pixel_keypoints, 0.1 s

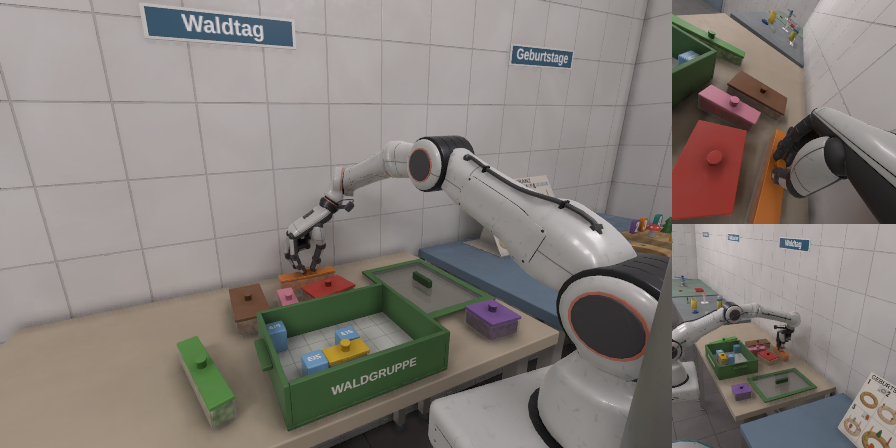R -90 134 1005, 3 96 26, -98 9 -19, 11, tips 22 50 176, 34 81 178, 9 83 178, -14 57 87, -30 57 78. Base. Camera 1329, -3 -96 -27

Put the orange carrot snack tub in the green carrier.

R469499495474554494467555496t501515495i498492497m500492497r500501496l500501497 B500500500
